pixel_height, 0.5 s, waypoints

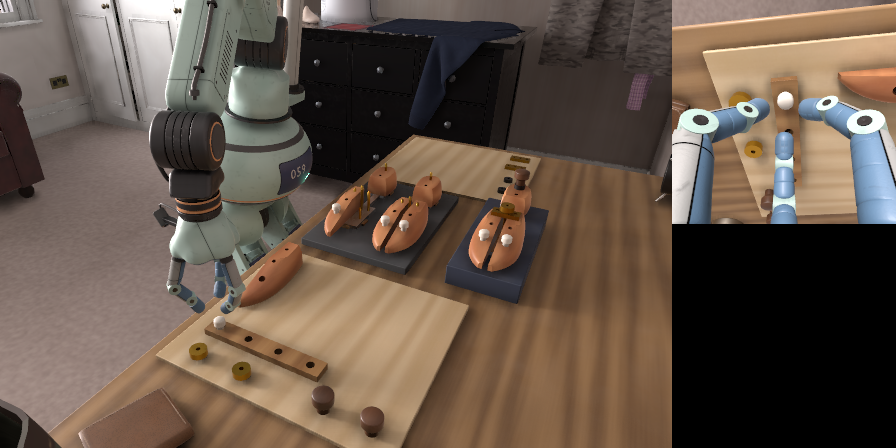R -184 463 585, 0 100 0, 90 0 44, 30, tips 0 -23 147, 20 12 146, -19 12 146. Base. Camera 538, 0 49 87, 100 0 0

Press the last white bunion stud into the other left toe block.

R216312048500501500501t500500500i501500499m500500500
